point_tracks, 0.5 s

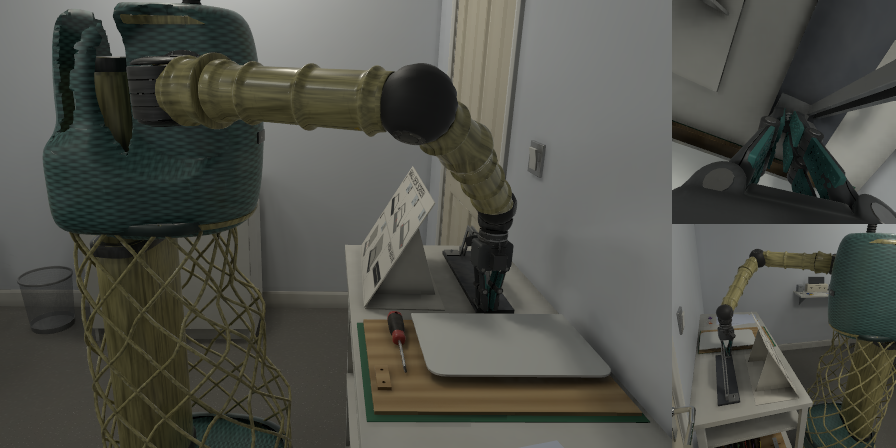R 354 178 1243, -1 95 30, 99 -3 14, 10. Base. Camera 568, 1 -95 -30
0: (490.6, 250.9, 1.207)
1: (479.5, 299.1, 1.241)
2: (491.7, 298.5, 1.245)
base: (0.000, 0.000, 0.000)

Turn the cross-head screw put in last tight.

0: (484.3, 250.1, 1.213)
1: (475.5, 296.6, 1.255)
2: (483.2, 299.2, 1.242)
